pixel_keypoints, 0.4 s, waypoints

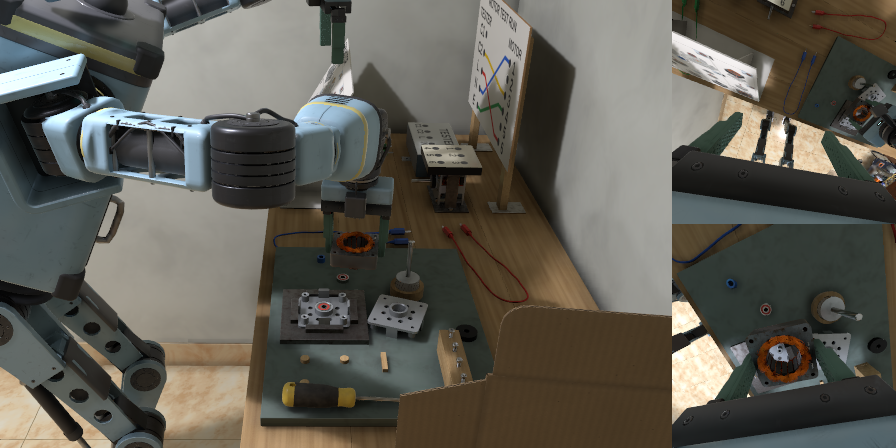R 32 37 1203, -2 87 49, 99 8 -9, 76. L -9 -322 1326, -3 88 48, 19 48 -86, 110. Base. Camera 734, 3 -88 -48

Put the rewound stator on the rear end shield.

R492487472464583469517584478 L496140500501251500488222500 B500500500
